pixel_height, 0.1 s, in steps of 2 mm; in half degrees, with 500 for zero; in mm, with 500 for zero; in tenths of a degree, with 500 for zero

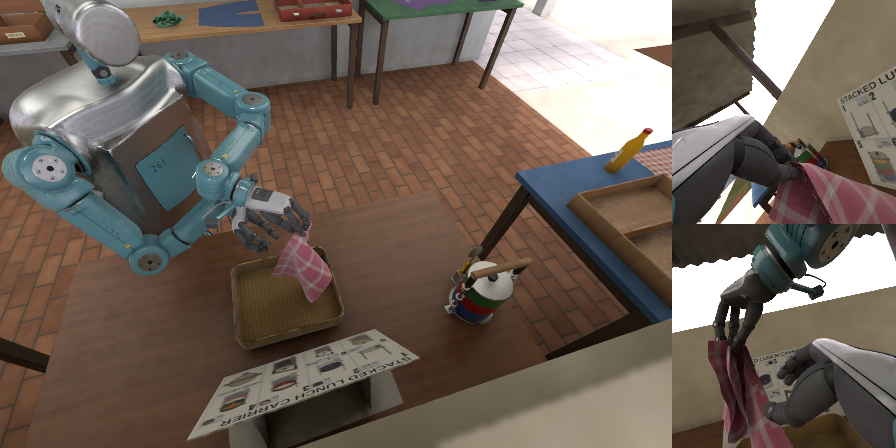R -167 646 454, 83 34 -44, -26 -46 -85, 37, tips 16 21 124, 21 73 125, 4 74 125. L -78 558 420, 56 82 -14, -79 58 20, 0, tips 15 -38 126, 21 -51 126, 4 -51 125. Base. Camera 1664, 1 79 62, 100 -1 0

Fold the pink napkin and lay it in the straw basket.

R275243507502503499485t501513498i500491499m500495499 L299229553t504469486i498521490m500509495 B500500500
